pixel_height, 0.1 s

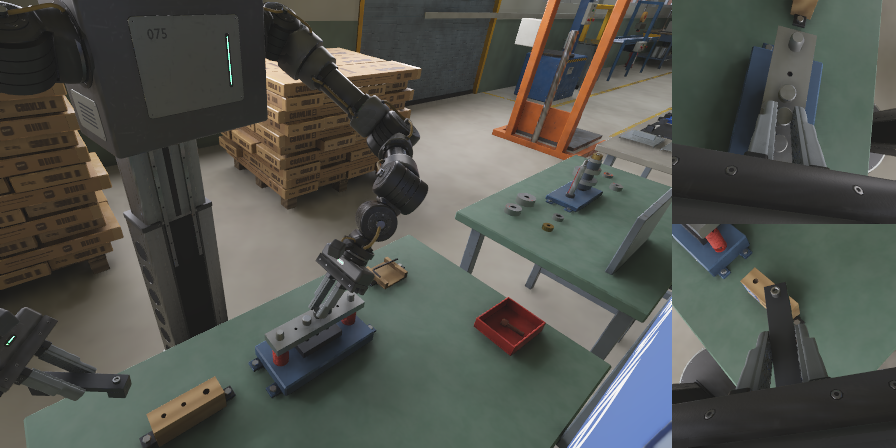R -346 518 325, 70 71 4, 6 0 -100, 24. L 0 551 522, -48 79 -38, -62 0 78, 16. Base. Camera 670, 3 55 83, 100 -6 0

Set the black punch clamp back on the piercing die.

R078380153500500500477 L318309112500500500484 B500500500
